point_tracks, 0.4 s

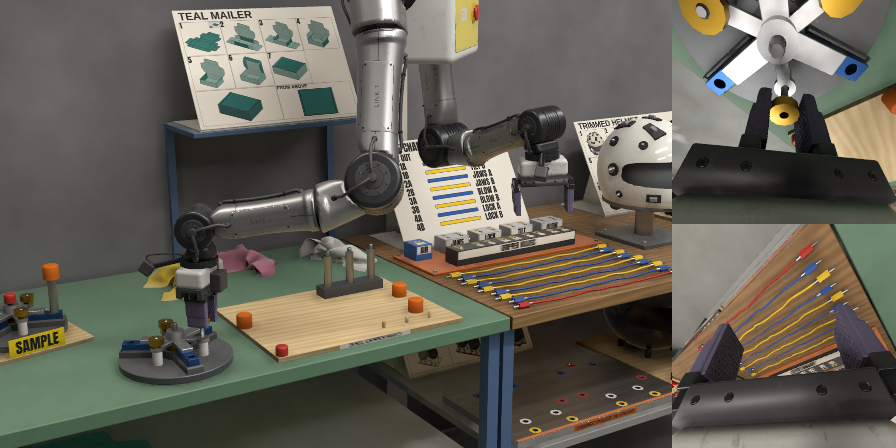R 431 -36 1926, 7 96 27, -100 6 6, 94. L -246 172 1699, 1 97 25, 31 -25 92, 26. Base. Camera 672, -2 -97 -25
0: (541.0, 149.3, 1.893)
1: (569.5, 204.1, 1.922)
2: (514.2, 207.4, 1.930)
10: (197.9, 254.1, 1.669)
11: (206.8, 312.4, 1.720)
12: (195.6, 320.9, 1.678)
base: (0.000, 0.000, 0.000)

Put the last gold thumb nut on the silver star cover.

0: (541.0, 149.3, 1.893)
1: (569.4, 204.1, 1.922)
2: (514.2, 207.4, 1.930)
10: (197.8, 256.9, 1.671)
11: (203.7, 317.5, 1.711)
12: (198.8, 321.2, 1.692)
